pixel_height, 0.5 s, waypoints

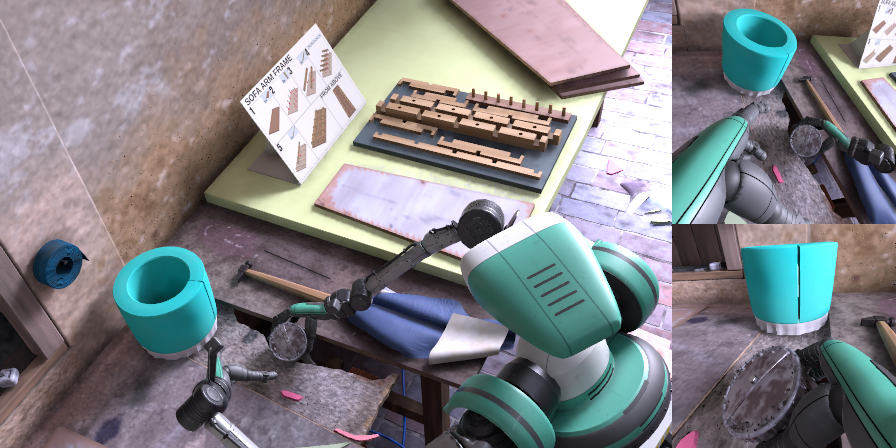R -288 1424 1004, -51 70 -50, -81 -20 55, 78, tips 14 -3 124, 24 91 128, 3 89 126, -16 92 124, -31 86 110. L -304 1189 789, 65 60 46, 72 -29 -63, 96, tips 14 3 124, 26 -140 100, 4 -152 103, -13 -91 121, -28 -93 108. Base. Camera 1445, -9 71 70, 99 12 0

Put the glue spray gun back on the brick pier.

R288344021499500498483t502519500i503475501m500478496r498476498l497475503 L255366257500500500499t500500500i500499500m500500500l500500501 B500500500
